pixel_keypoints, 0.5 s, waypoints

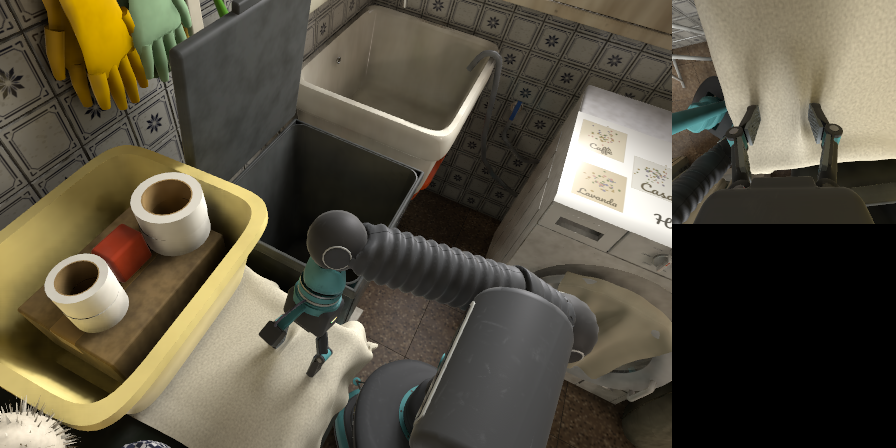R -63 207 672, -28 79 54, -80 -50 33, 62. Camera 1066, 8 -61 -79

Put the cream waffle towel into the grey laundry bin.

R478614505474708511445673501
